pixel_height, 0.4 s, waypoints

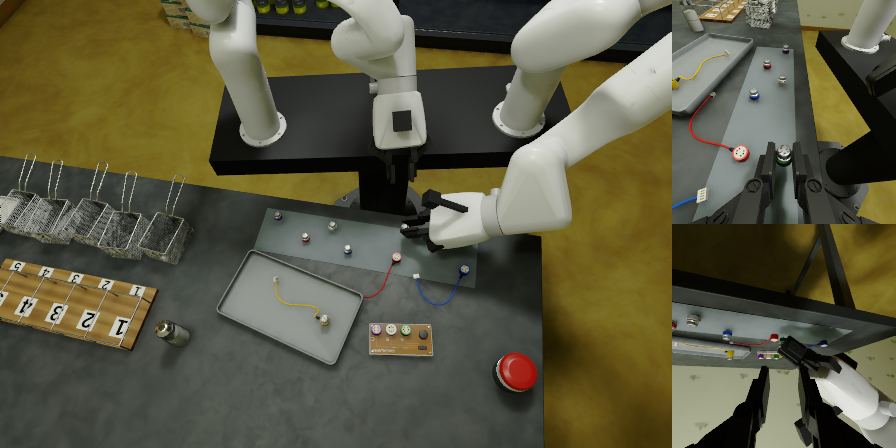R 79 677 482, 5 71 -70, 100 0 7, 31. L 103 745 387, -82 54 18, 18 -5 98, 17. Camera 801, -7 88 47, 100 8 0

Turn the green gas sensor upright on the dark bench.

R400169124500500500500 L414228043497502516483
